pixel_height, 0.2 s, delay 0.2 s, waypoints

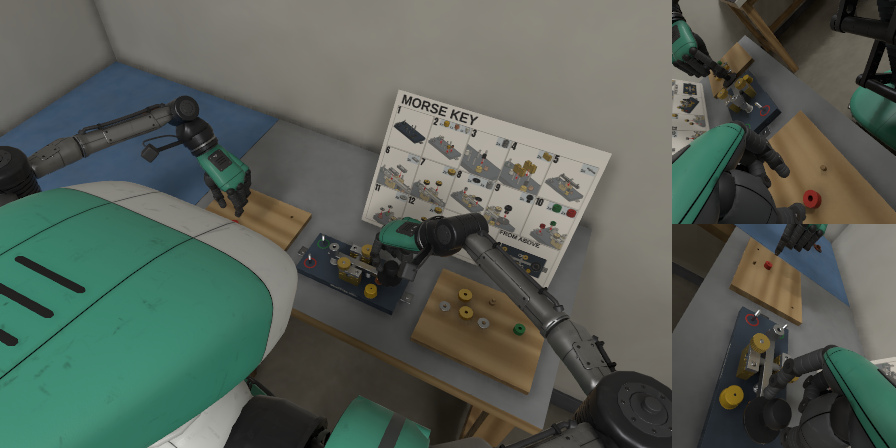R 113 764 536, 0 100 3, -70 -2 71, 6, tips -2 32 124, 32 62 125, 7 45 70, -10 42 62, -21 41 56. L -223 770 692, 0 100 0, -80 0 60, 17, tips 16 -25 125, 15 -69 125, 7 -44 74, -10 -40 66, -21 -39 59. Base. Camera 849, 0 77 64, 100 -1 0

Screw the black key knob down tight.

R391265086498500500494t510507500i493492498m500500499l500500499 L229206080500500500499t500499500i500501500m500499499r500499499l500500500 B500500500
